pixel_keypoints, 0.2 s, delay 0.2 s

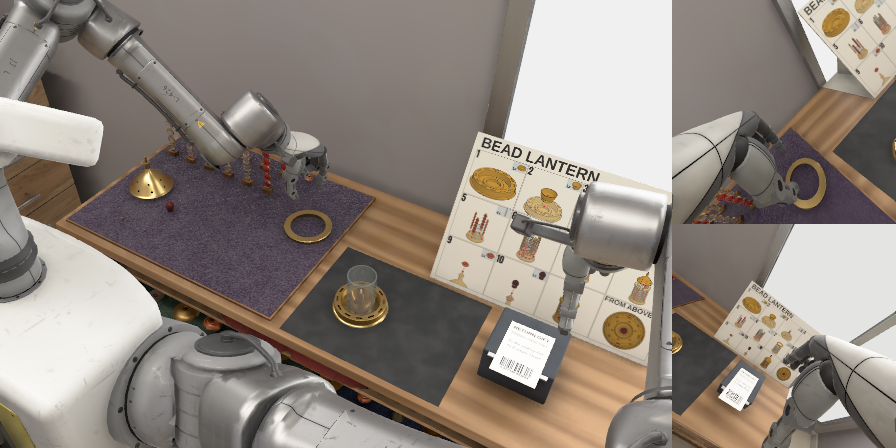R 308 87 838, -2 75 66, 50 -57 65, 104, tips 9 -10 133, 25 112 135, 6 113 135, -11 113 131. L -58 -70 1270, -2 74 68, -70 47 -53, 29, tips 14 -21 134, 17 -86 135, 7 -47 81, -11 -43 71. Base. Camera 939, 2 -75 -67

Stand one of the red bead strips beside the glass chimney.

R761495500t500500500i500500500m500500500r500500500 L438313555436394553446382548t501494500i500513500m500500500r500500499 B500500500
